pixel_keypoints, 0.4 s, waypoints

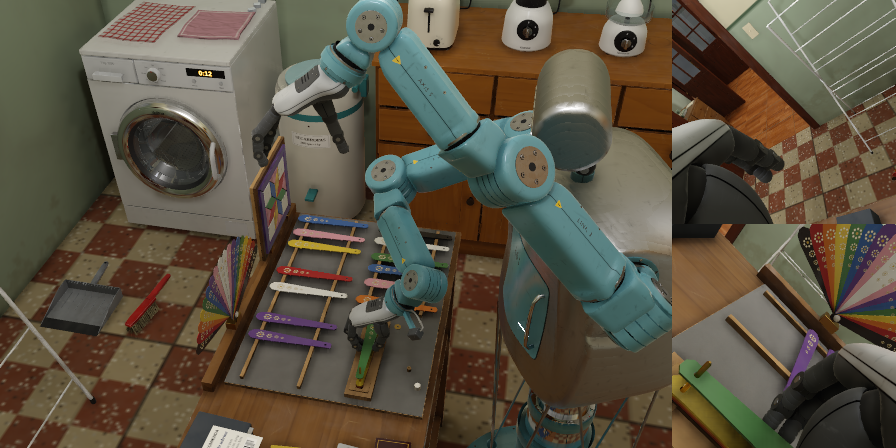R 65 253 1528, 1 74 67, -97 -15 19, 18, tips 16 29 124, 24 61 125, 6 62 125. L -48 -108 1064, 4 77 63, 99 -11 7, 96, tips 15 12 123, 21 -106 124, 4 -106 125. Base. Camera 1225, -4 -77 -63

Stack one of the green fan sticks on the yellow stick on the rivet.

R531631509536688509524685507t499504499i500498500m500498500 L461278500505383500427394500 B500500500
